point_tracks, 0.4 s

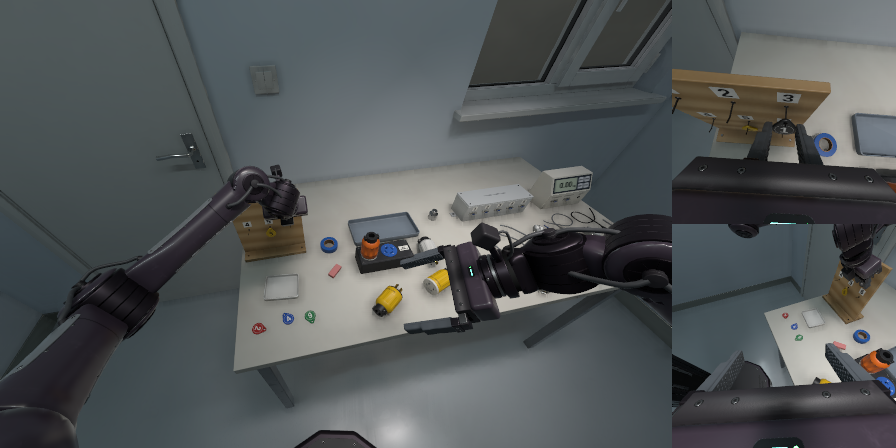R 130 120 435, -78 34 52, 12 -74 67, 110. L -144 -31 746, -13 10 99, 98 -14 14, 31. Camera 699, 0 -71 -71
0: (485.0, 276.0, 0.372)
1: (412.7, 329.9, 0.391)
2: (407.0, 260.6, 0.478)
10: (283.8, 205.7, 0.627)
11: (295.4, 211.5, 0.749)
12: (278.3, 213.8, 0.742)

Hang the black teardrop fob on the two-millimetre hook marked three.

0: (485.0, 276.0, 0.372)
1: (412.6, 329.9, 0.391)
2: (406.9, 260.6, 0.478)
10: (284.9, 211.2, 0.634)
11: (294.6, 210.7, 0.756)
12: (279.3, 212.8, 0.750)
